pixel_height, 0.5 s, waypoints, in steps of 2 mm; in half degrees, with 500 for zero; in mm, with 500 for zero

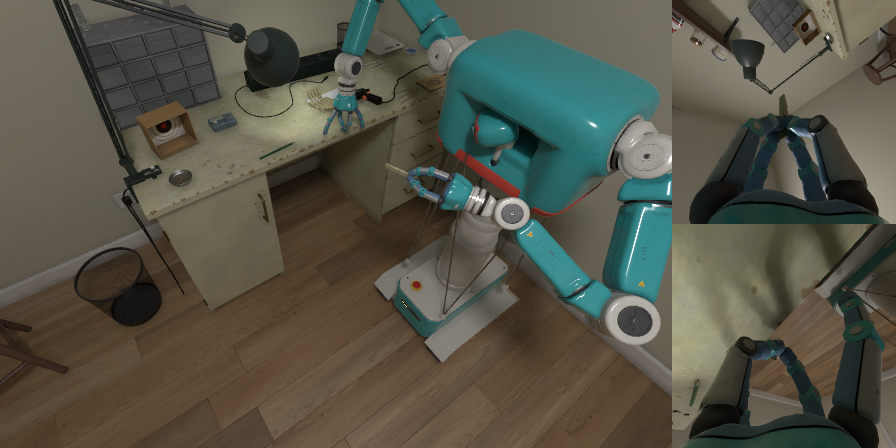R 33 763 1079, -4 98 -20, 46 -16 -87, 0, tips 0 -8 120, 75 0 121, 0 2 120, -75 0 122. L 176 545 591, -89 -7 45, -3 99 10, 3, tips 0 8 123, 5 0 122, 0 -9 123, -5 0 123. Camera 1540, 0 77 64, 100 -1 0

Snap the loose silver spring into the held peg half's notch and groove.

R342129386493507509500t500501500i500500500m500496498r501500500 L412176497500500500497t500477483i470496473m501537466r535497465
